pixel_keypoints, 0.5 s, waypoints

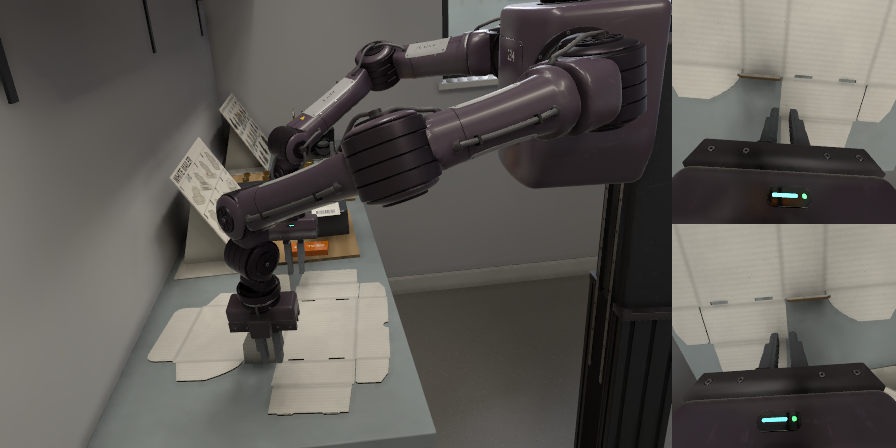R -91 101 1254, 7 97 24, -100 5 8, 14. L -110 226 951, 9 85 51, 99 -5 -9, 14. Base. Camera 1476, -8 -92 -38

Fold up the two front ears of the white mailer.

R507492507518562519503563518 L496629481513719467492719468 B500500500
